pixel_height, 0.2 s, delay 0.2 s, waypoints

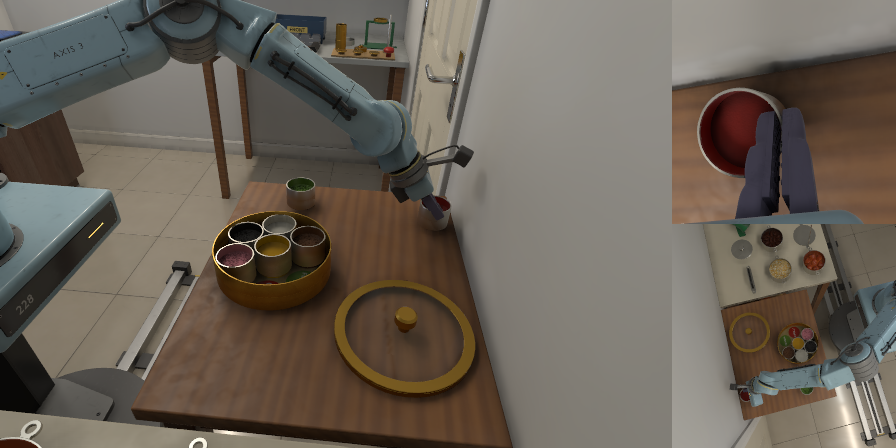R 200 402 605, 61 79 -4, -6 -1 -100, 3. Base. Camera 450, 2 59 81, 100 -4 0

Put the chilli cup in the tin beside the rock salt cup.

R439183107500499500497 B500500500
